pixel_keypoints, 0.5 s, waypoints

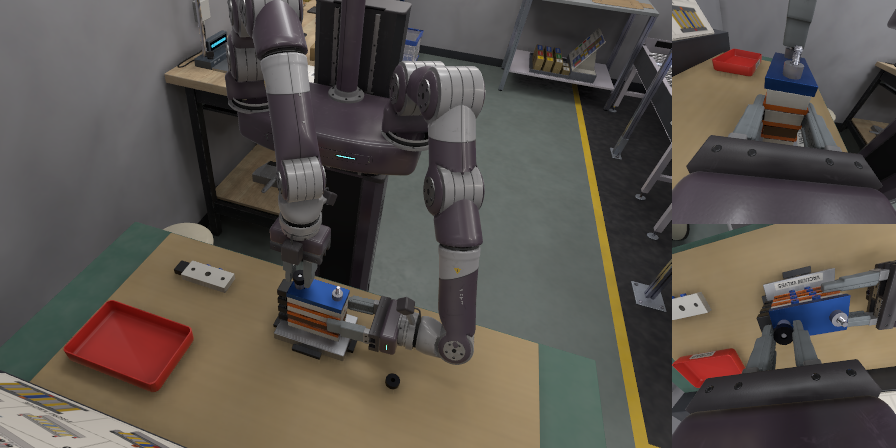R -67 97 811, -6 74 67, 94 27 -22, 27. L 5 174 845, -95 -17 28, 32 -61 72, 52. Base. Camera 784, 6 -74 -66

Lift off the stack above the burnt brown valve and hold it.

R465505499459579486468572512 L562653500506614496497650505 B501500500
